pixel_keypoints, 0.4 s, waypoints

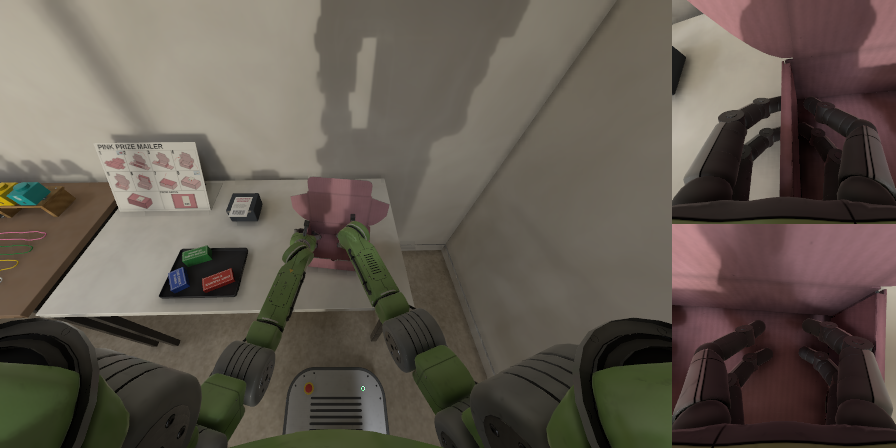R 62 69 918, 4 12 99, 100 0 -4, 40, tips 18 -28 146, 18 28 147, -18 26 146, -18 -22 145. L -124 47 922, -4 -22 98, 97 22 9, 17, tips 18 29 145, 18 -4 144, -18 0 141, -18 24 148. Base. Head 0 52. Camera 792, 0 -62 -79

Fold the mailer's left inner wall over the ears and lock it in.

R516524509509527507520527508t500500500i500500500m500509500r500481503 L466536521471522517466520517t500500500i500506497m500502498r500491498 B500500500
